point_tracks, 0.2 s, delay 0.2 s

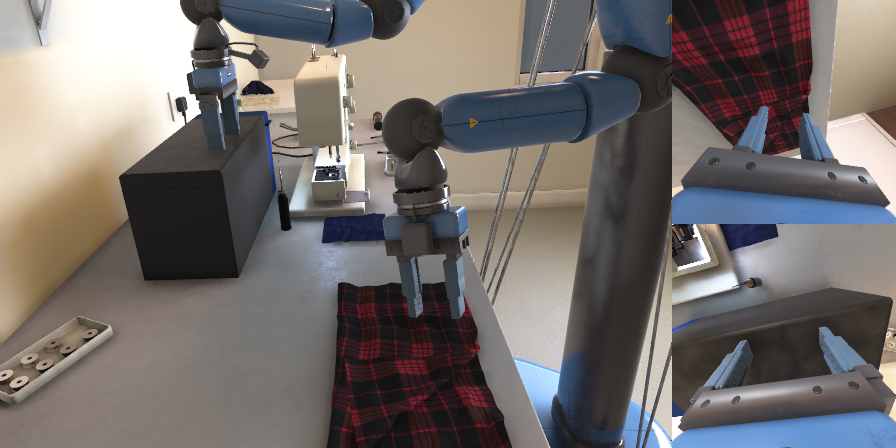R -204 -162 939, 6 91 42, -8 42 -90, 94. L 127 104 656, 15 98 16, 87 -6 -48, 44. Camera 449, -6 -91 -42
0: (212.8, 66.3, 0.889)
1: (231.6, 126.5, 0.990)
2: (214.2, 143.0, 0.887)
10: (422.9, 212.6, 0.637)
11: (460.0, 305.1, 0.640)
12: (411.0, 304.3, 0.671)

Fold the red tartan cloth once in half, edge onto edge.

0: (212.6, 66.4, 0.889)
1: (231.5, 126.6, 0.990)
2: (214.0, 143.1, 0.887)
10: (389.6, 219.5, 0.626)
11: (415.8, 318.2, 0.631)
12: (379.9, 299.3, 0.692)
